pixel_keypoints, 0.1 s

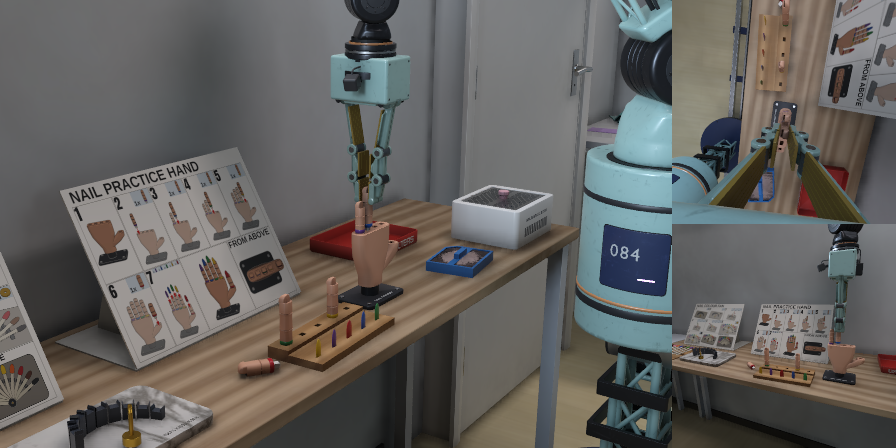R 59 -62 1706, 0 96 28, -82 -16 55, 16. Camera 623, 0 -96 -28

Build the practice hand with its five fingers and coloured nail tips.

R532353501536452503526450498
